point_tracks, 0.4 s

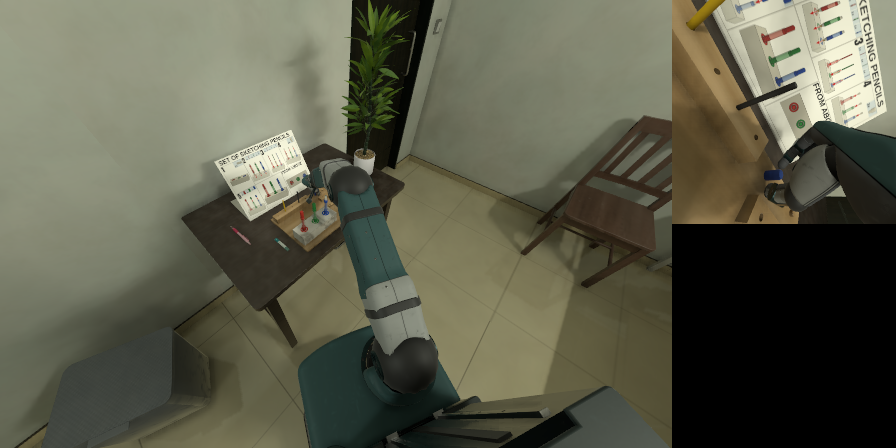R -98 -155 1058, 25 34 91, -70 -58 41, 14, tips 15 26 124, 15 67 126, 7 43 74. Base. Camera 728, 0 -66 -75
0: (304.6, 176.9, 0.949)
1: (316.6, 192.1, 1.051)
2: (311.8, 188.4, 1.065)
3: (0.015, 0.026, 0.124)
4: (0.015, 0.067, 0.126)
5: (0.007, 0.043, 0.074)
base: (0.000, 0.000, 0.000)

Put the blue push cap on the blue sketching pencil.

0: (304.6, 177.2, 0.949)
1: (316.0, 191.9, 1.053)
2: (312.3, 189.0, 1.064)
3: (0.014, 0.031, 0.124)
4: (0.015, 0.060, 0.126)
5: (0.007, 0.044, 0.074)
